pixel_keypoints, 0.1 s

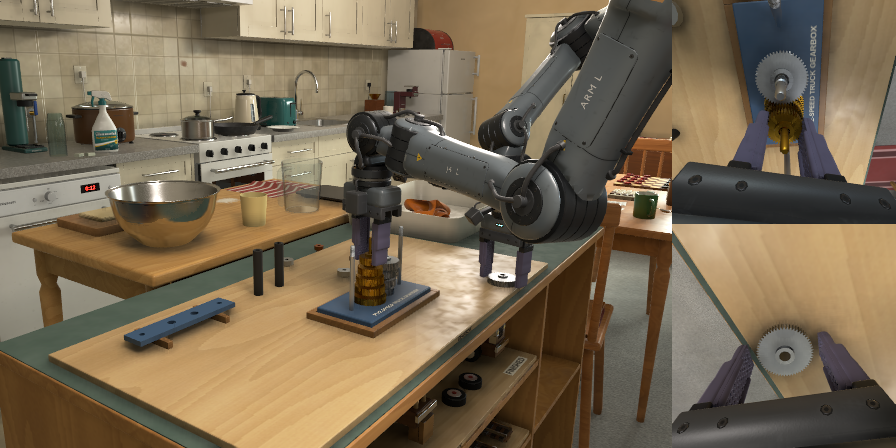R 334 103 1222, -1 97 24, -64 -19 75, 73. L 59 53 1052, -1 97 25, 65 19 -74, 35. Base. Camera 425, 1 -97 -25

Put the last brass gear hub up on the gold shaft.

R669488500 L535443500542550504524541496
